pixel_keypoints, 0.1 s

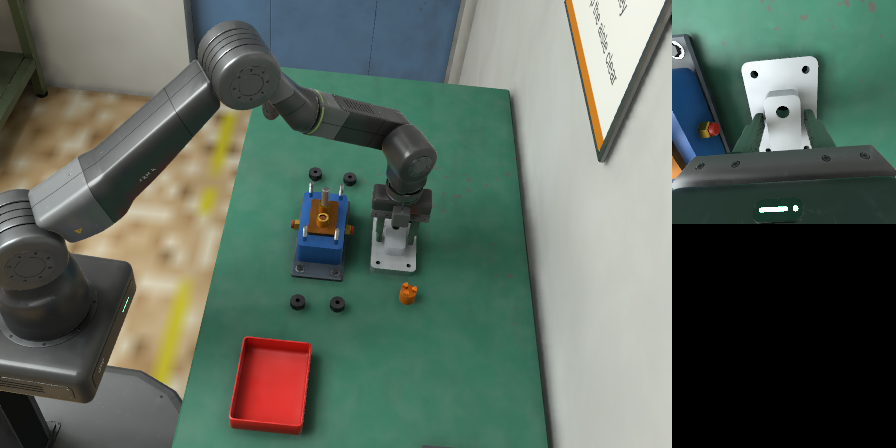R 117 24 1513, -6 66 75, 99 10 -1, 52. Base. Camera 1175, 6 -66 -75

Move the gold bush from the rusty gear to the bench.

R565452498
